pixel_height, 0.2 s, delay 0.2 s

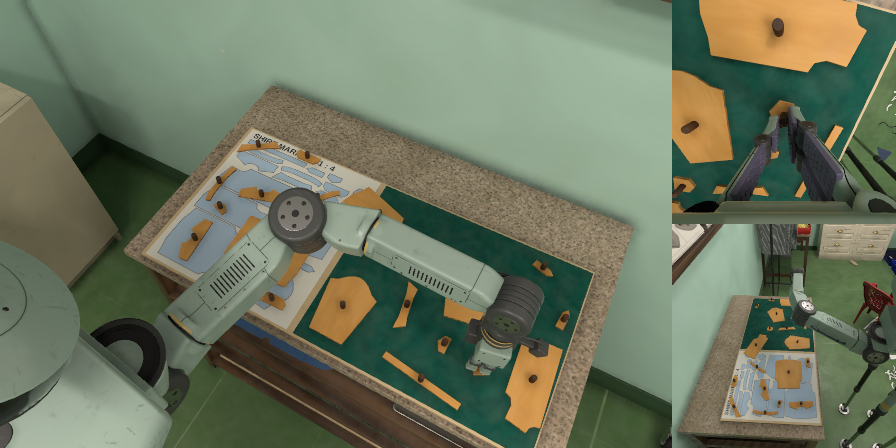R 255 987 337, 0 100 0, -31 0 -95, 11. Base. Camera 1042, -1 84 55, 100 2 0

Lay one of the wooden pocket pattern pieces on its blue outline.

R465335086500506500490 B500500500
